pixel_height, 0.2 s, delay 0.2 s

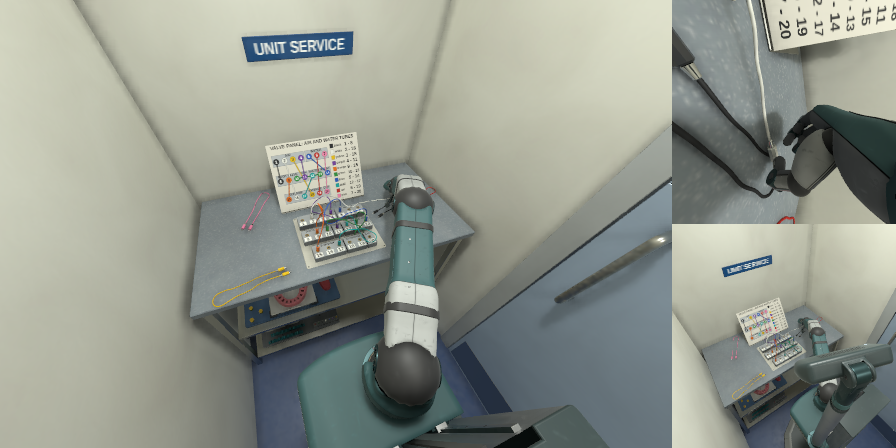R 297 723 871, 52 81 26, -45 0 89, 12, tips 18 28 107, 17 66 108, 6 44 75. Base. Head -19 47. Camera 740, 0 73 68, 100 0 0

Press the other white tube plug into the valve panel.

R394197001500500500499t499500500i500500500m500500500 B500500500
